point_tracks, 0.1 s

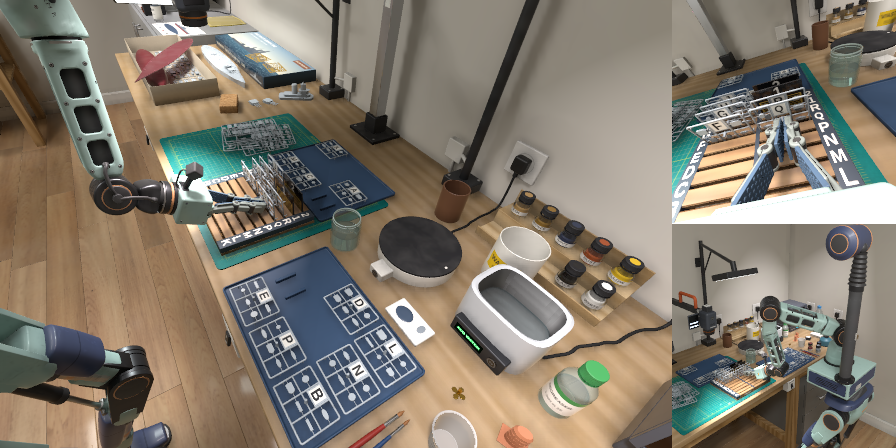R -188 -44 778, 73 4 68, 53 60 -60, 2. Base. Camera 1338, 6 -73 -68
0: (203.5, 200.0, 0.696)
1: (252.9, 201.6, 0.784)
2: (256.6, 207.1, 0.771)
base: (0.000, 0.000, 0.000)

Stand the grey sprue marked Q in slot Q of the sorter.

0: (203.7, 200.0, 0.696)
1: (253.2, 202.1, 0.784)
2: (256.4, 207.0, 0.772)
